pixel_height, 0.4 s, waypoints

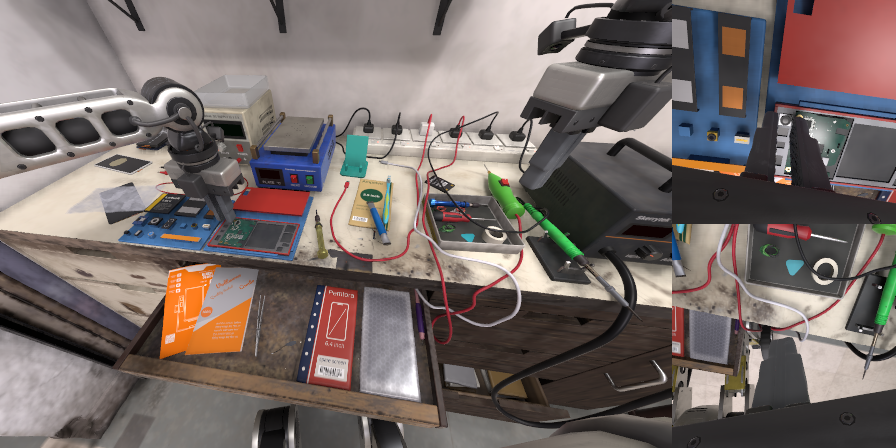R 257 162 247, 0 100 0, 95 0 31, 0. L -229 313 340, 0 100 0, 97 0 -22, 12. Base. Head -8 45. Camera 433, 0 71 71, 100 0 0

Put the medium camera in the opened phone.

R534176271500500500501 L189215139499492500500 B500500500
